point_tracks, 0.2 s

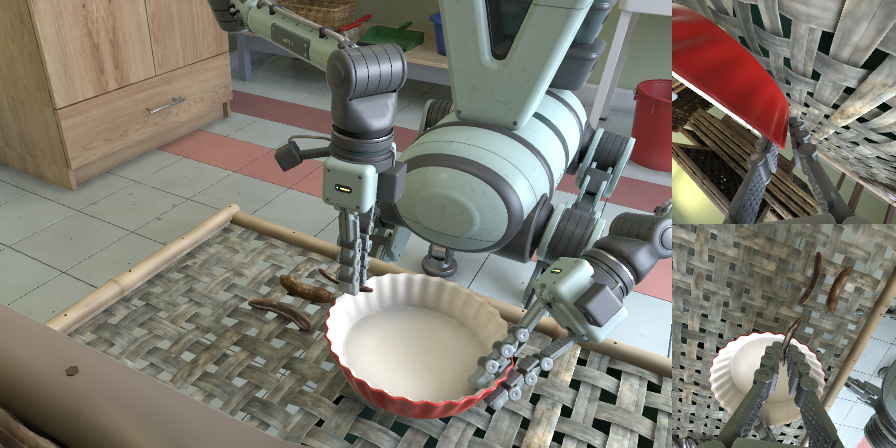R 20 60 687, -4 85 53, 42 -47 78, 10. L 171 173 630, -74 66 -12, 65 75 11, 15. Camera 896, 2 -86 -52
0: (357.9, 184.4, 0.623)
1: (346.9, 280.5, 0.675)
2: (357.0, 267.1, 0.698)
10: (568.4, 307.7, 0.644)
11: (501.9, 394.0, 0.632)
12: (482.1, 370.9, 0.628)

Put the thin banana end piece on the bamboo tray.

0: (312.0, 180.4, 0.633)
1: (305.5, 275.9, 0.684)
2: (316.6, 262.9, 0.707)
10: (569.7, 306.9, 0.644)
11: (497.7, 387.1, 0.630)
12: (486.7, 373.7, 0.627)
